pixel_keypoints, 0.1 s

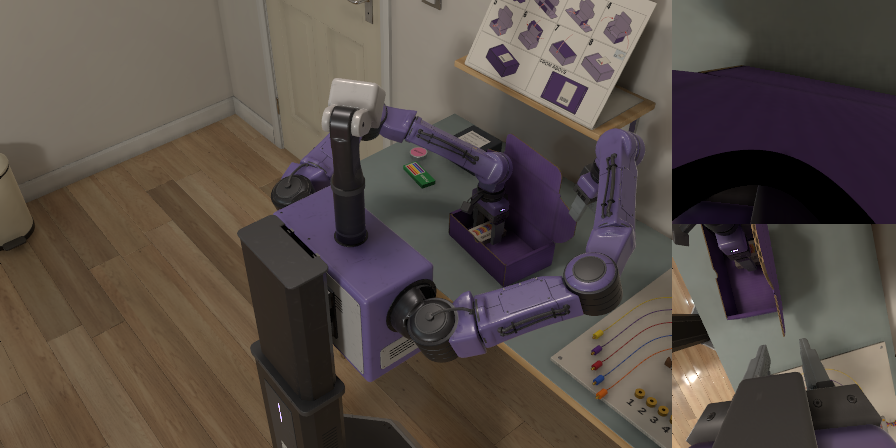R 563 -32 1687, -7 57 82, 88 -35 32, 44. L 400 19 1970, 6 75 66, 48 55 -68, 64. Base. Camera 2125, -6 -75 -65

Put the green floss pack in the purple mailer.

R765428500 L653444490660511490640484491 B500500500
